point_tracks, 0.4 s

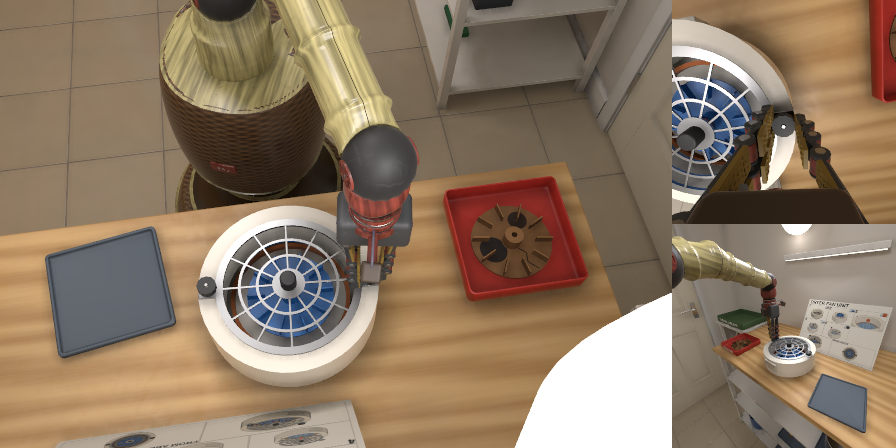R 48 64 994, 0 47 88, 100 2 -2, 24. Camera 1025, 0 -47 -88
0: (371.7, 229.3, 0.888)
1: (352.7, 267.5, 0.995)
2: (383.6, 268.3, 0.994)

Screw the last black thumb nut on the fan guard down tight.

0: (372.0, 230.1, 0.888)
1: (360.2, 258.6, 1.001)
2: (376.3, 278.5, 0.987)
